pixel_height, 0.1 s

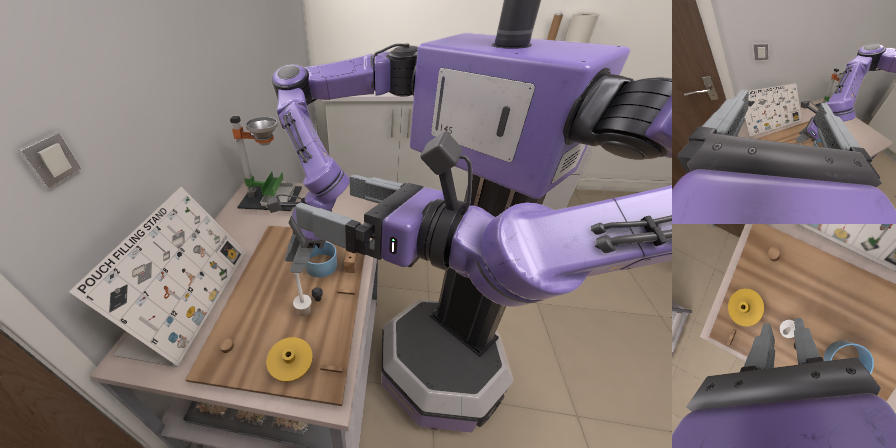R -129 516 524, -42 88 -20, -43 0 90, 30. L -16 222 329, -80 7 60, 60 14 79, 94. Base. Camera 710, -4 62 79, 100 6 0

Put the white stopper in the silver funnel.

R295269168499499500500 L334200488
